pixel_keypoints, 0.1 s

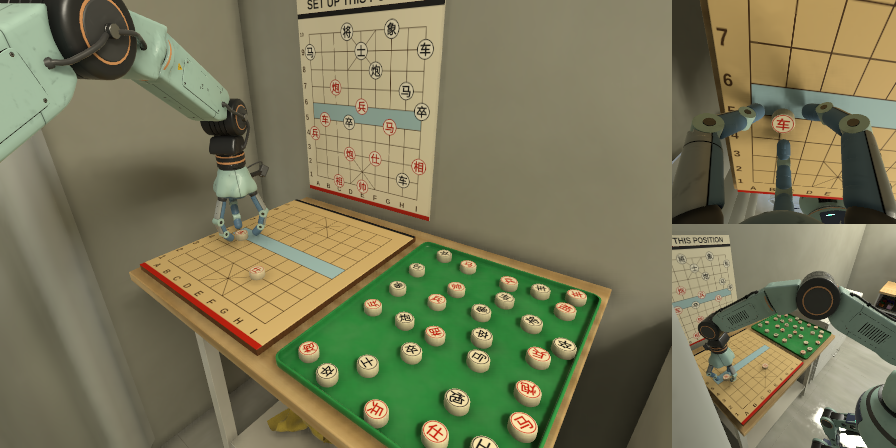R -216 12 873, 3 90 43, 43 38 -82, 50, tips 0 -34 147, 28 16 147, -30 17 146. Base. Camera 413, -4 -90 -43

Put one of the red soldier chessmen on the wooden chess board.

R398424492402491496409510489t500499500i502501500m499500500
